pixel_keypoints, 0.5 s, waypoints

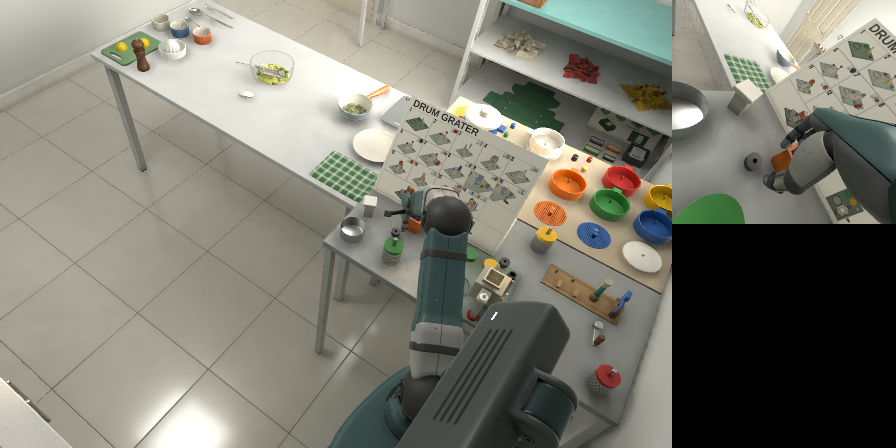R 216 -10 1597, -7 63 77, 11 -76 64, 27, tips 15 18 124, 15 76 125, 6 43 74. Base. Camera 2150, 7 -63 -78

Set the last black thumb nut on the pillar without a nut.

R571463514564510512564490515t500500500m500500500 B500500500
